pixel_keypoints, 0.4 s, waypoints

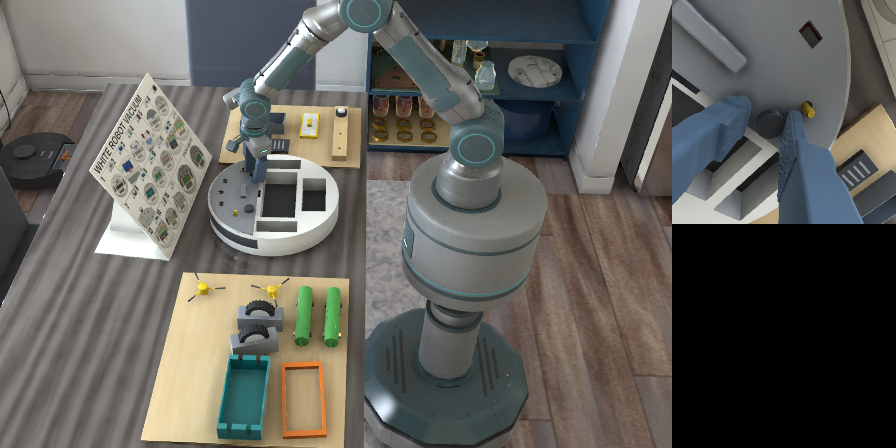R -223 -147 2031, -12 61 78, -49 -72 49, 31. Base. Camera 2103, 2 -74 -67

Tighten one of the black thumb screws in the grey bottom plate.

R418363499421422499406404496 B500500500
